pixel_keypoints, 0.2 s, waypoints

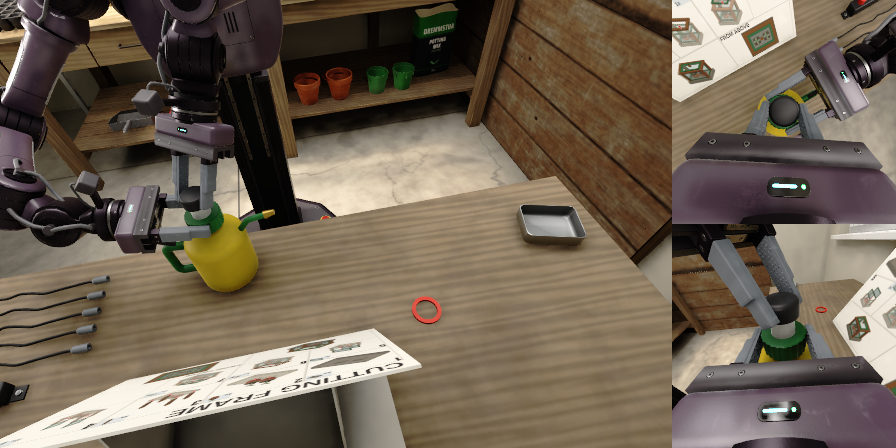R -223 -13 593, 98 -4 20, 17 75 -64, 59. L -227 -43 559, -16 92 36, -91 -28 31, 40. Base. Camera 1375, -6 -64 -76

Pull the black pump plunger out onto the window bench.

R291490499370466494366510505 L346296422333417426359430429 B499500500
